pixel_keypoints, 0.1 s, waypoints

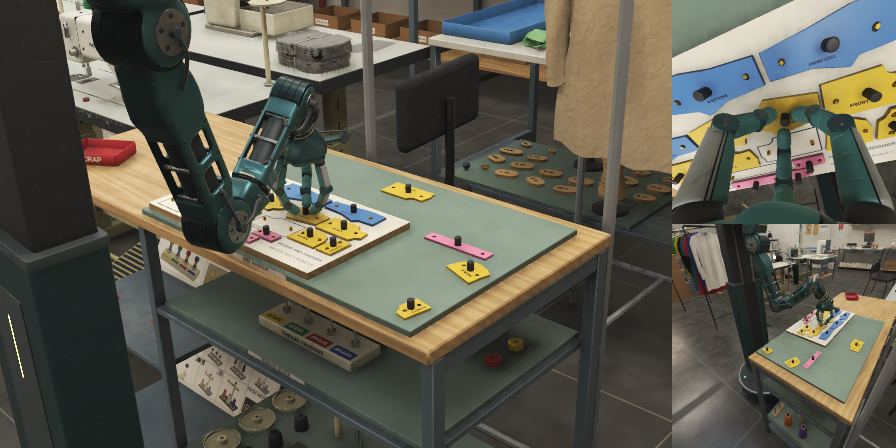R -58 -36 1690, 5 90 42, -8 43 -90, 22, tips 0 -19 152, 17 10 152, -18 10 152. Base. Camera 725, -5 -91 -42

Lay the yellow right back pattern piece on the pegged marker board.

R464373497470455499466471496t500498500i501500500m500500500 B500500501
